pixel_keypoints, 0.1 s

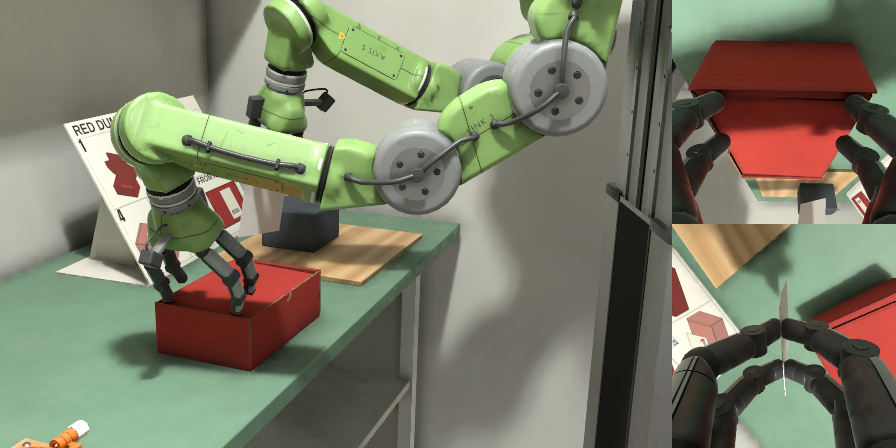R -107 -75 1336, -20 85 49, 52 52 -67, 0, tips 18 -7 145, 18 4 144, -18 5 144, -18 -5 144. L -171 87 1143, 17 77 61, -91 -11 39, 90, tips 18 53 147, 18 -53 146, -18 -53 146, -18 53 147. Base. Camera 489, 1 -96 -27

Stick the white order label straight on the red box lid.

R457347468427438472434450475t500517490i500476486m500475485r500526484 L346497501336591501409609500t501502499i500500500m500501500r500500500 B500500500
